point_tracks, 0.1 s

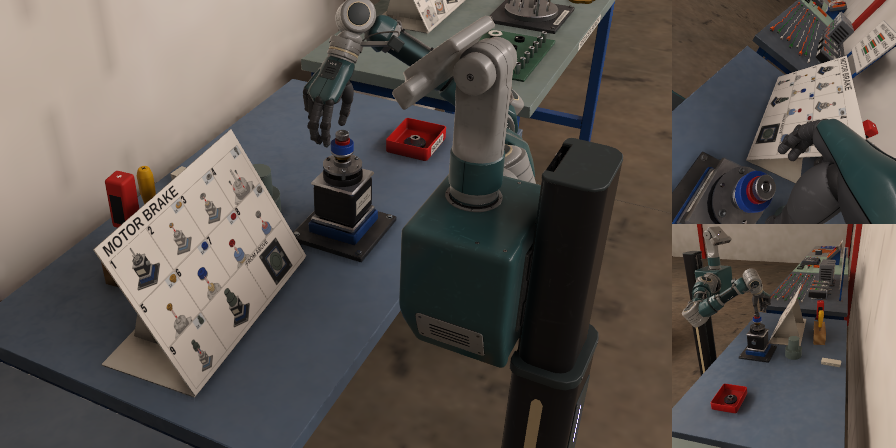R -5 -182 1658, 1 82 57, -53 49 -69, 68, tips 6 3 122, 24 86 125, 6 86 125, -10 40 66, -22 39 60. Base. Camera 1803, -2 -82 -57
0: (332.1, 73.1, 1.589)
1: (344.5, 120.6, 1.688)
2: (320.4, 139.1, 1.628)
3: (0.006, 0.003, 0.122)
4: (0.024, 0.086, 0.125)
5: (0.006, 0.086, 0.125)
6: (-0.010, 0.040, 0.066)
7: (-0.022, 0.039, 0.060)
base: (0.000, 0.000, 0.000)

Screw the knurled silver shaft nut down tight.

0: (334.5, 71.8, 1.586)
1: (346.2, 119.9, 1.683)
2: (323.6, 137.4, 1.626)
3: (0.014, 0.008, 0.124)
4: (0.024, 0.085, 0.125)
7: (-0.021, 0.039, 0.060)
